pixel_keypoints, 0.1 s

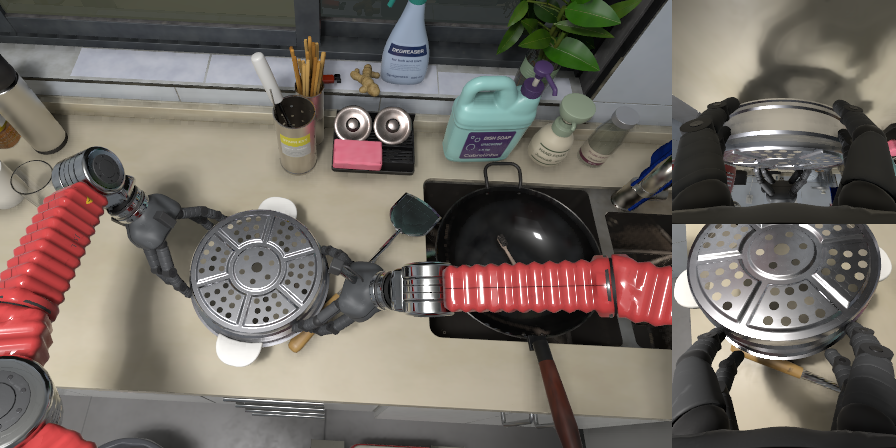R -30 121 806, -67 13 73, 31 -84 44, 126, tips 16 -73 146, 18 76 146, -18 60 149, -18 -60 149. L -252 55 831, 46 53 72, 31 -85 43, 106, tips 18 63 149, 18 -59 149, -18 -74 145, -18 76 145. Camera 1661, 2 -45 -89

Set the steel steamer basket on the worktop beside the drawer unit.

R495606500435663501462557497t502508503i500488504m500501501r500499501 L288503501355508502322603499t500500500i500500501m500514505r500485505
